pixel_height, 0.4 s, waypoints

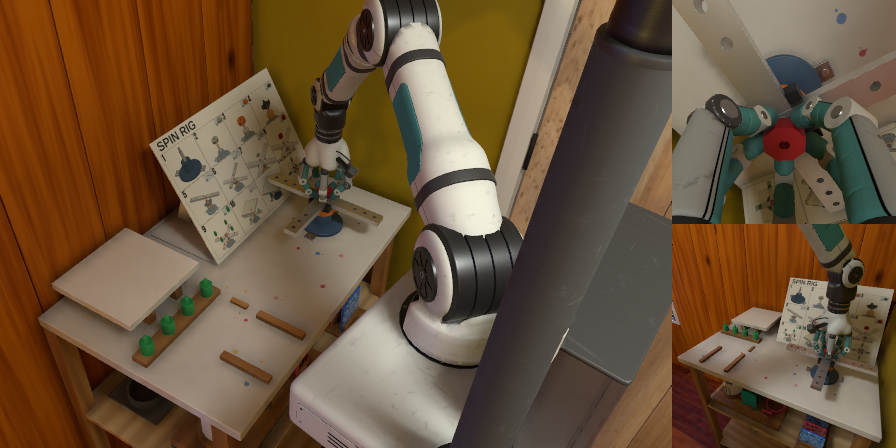R 30 853 1123, 0 100 0, -92 0 40, 28, tips 0 -22 145, 21 -6 146, 14 18 146, -12 17 146, -21 -7 146. Base. Camera 952, 4 65 76, 100 -7 0

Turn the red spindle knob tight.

R324190100500592500485t500523487i469509478m480474478r519473478l531512478 B500500500
